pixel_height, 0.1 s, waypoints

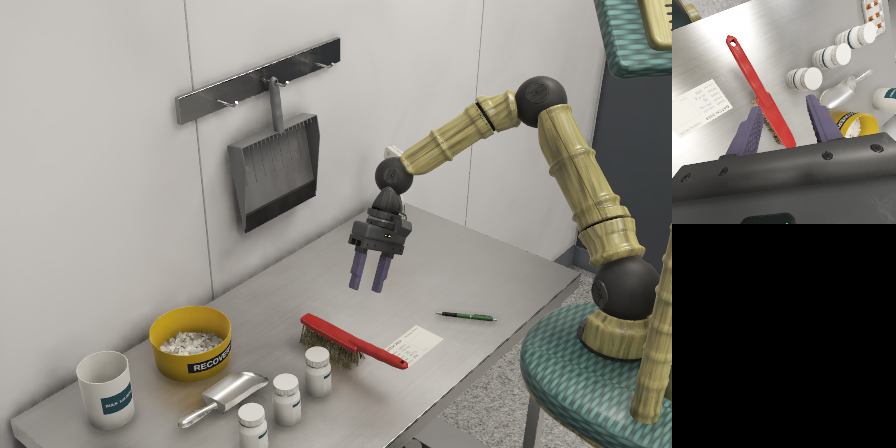R 54 978 1412, -25 86 -44, -74 -46 -49, 53. Camera 1181, 0 51 86, 100 1 0

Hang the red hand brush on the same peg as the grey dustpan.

R370302172520487484500
